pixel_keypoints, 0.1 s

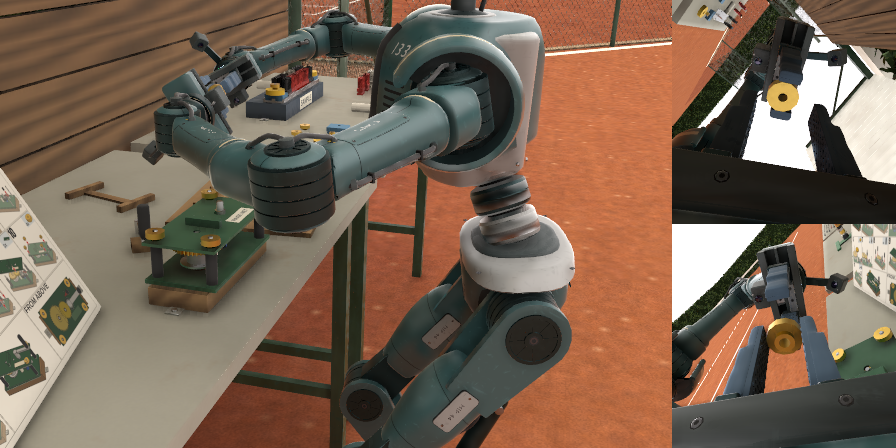R -196 -218 1306, -6 35 -93, -88 43 22, 28. L -198 -202 1267, 7 -36 93, -49 -83 -28, 45. Base. Camera 559, 2 -94 -35

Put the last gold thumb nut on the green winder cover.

R394281500391293501371309499 L360334509367282508389335508 B500500500
